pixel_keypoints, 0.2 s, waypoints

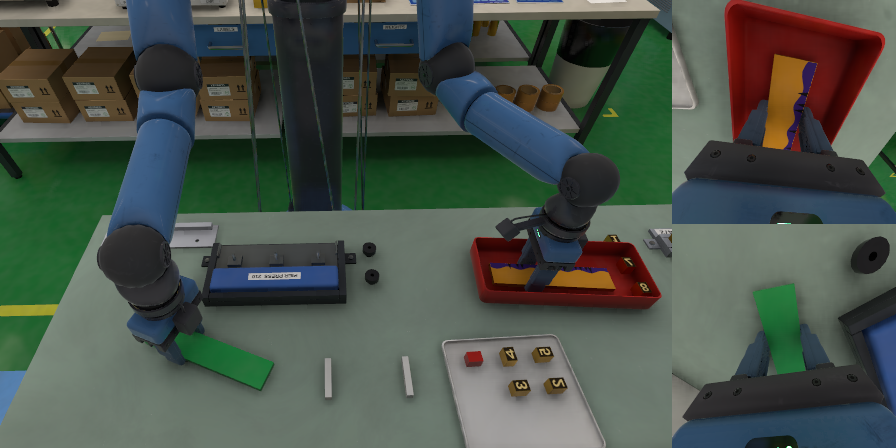R -241 187 663, 0 67 74, 36 -69 62, 44. L 349 88 744, 0 67 74, 6 -74 67, 44. Base. Camera 631, 0 -67 -74

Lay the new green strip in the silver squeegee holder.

R326613500339695505358651495 L719506500687547504698598494 B500500500
